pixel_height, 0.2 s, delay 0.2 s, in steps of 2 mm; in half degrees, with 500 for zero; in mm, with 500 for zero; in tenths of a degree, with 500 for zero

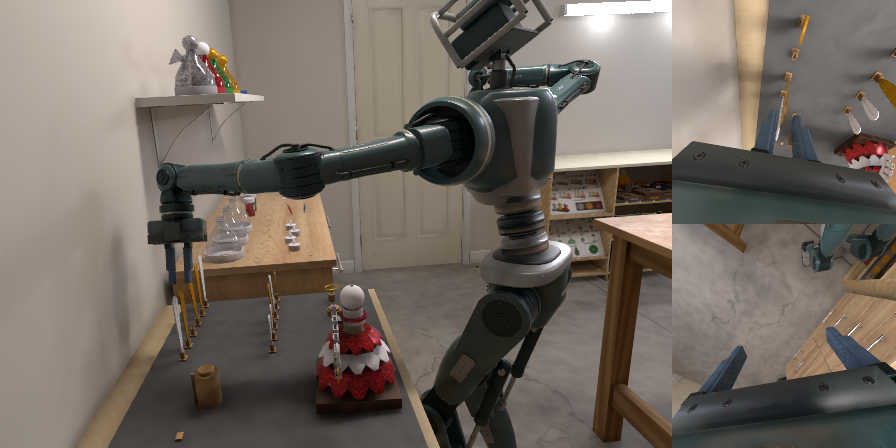R 460 170 1568, 0 100 0, -64 0 -77, 110. L -341 344 903, 2 95 -33, 100 1 10, 20. Base. Camera 1306, -1 26 96, 100 5 0

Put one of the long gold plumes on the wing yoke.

R475142568 L179281477500500500501 B500500500
